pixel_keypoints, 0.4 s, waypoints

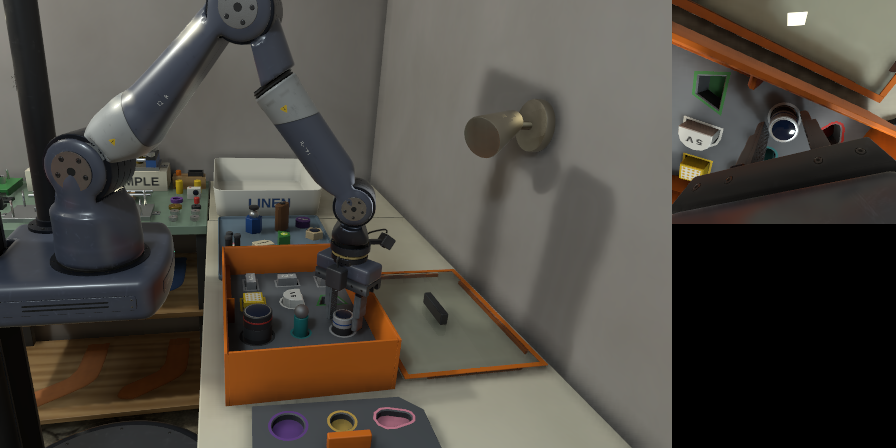R 14 171 891, -7 93 36, 80 27 -54, 48. Base. Camera 533, 7 -93 -36

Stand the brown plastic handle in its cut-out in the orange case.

R508506513488587512518604513 B500500500
